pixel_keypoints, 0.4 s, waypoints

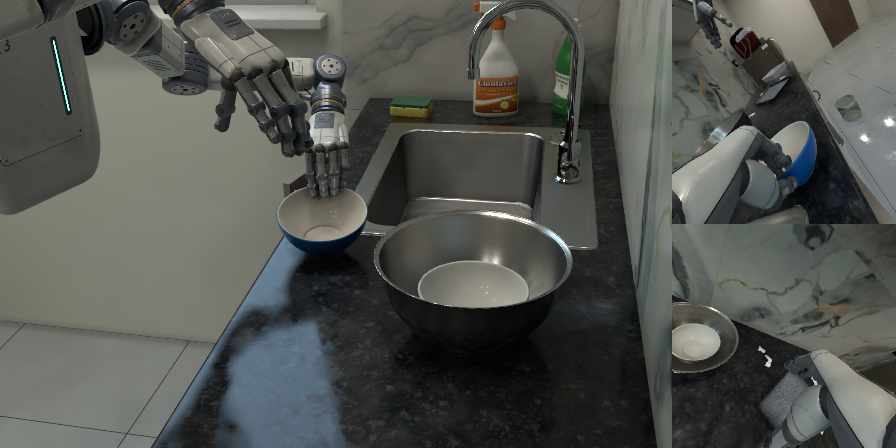R -84 -105 906, 6 88 46, 82 23 -53, 96, tips 15 -12 123, 21 106 124, 4 106 125, -13 107 122, -28 104 102. L -30 -60 1431, 3 97 22, 9 -23 97, 0, tips 17 -36 123, 23 -51 125, 4 -49 125, -12 -52 123, -27 -55 109. Camera 694, -6 -88 -46

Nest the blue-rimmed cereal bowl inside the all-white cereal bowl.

R414200500 L484285460489391458487393457t502471486i496517491m501508494r501507496l500500500
